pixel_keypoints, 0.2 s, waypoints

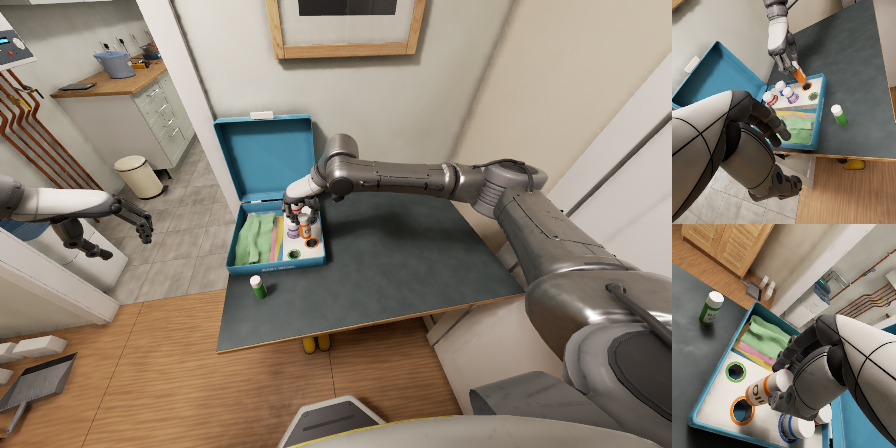R -97 -16 656, 0 62 79, -100 -2 1, 24, tips 15 28 134, 26 67 136, 6 70 135, -11 46 60. L -417 41 442, 0 70 72, -70 51 -49, 48, tips 13 -19 134, 25 -83 135, 7 -83 135, -11 -83 131. Base. Head -12 46. Camera 631, 0 -69 -72

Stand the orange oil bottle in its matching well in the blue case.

R467453544476495539466495538t500519495i498489497m500492497r500499501 L239459500t500500500m500500500r500500500 B500500500
